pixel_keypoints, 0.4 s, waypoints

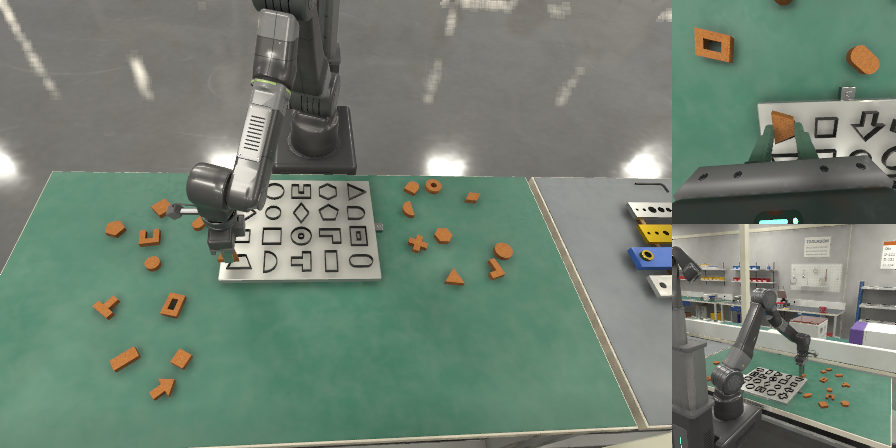R -244 62 905, -8 59 81, -11 -81 58, 29. Base. Camera 853, 7 -59 -80

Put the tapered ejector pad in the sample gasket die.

R394491506400549509402527503 B500500500
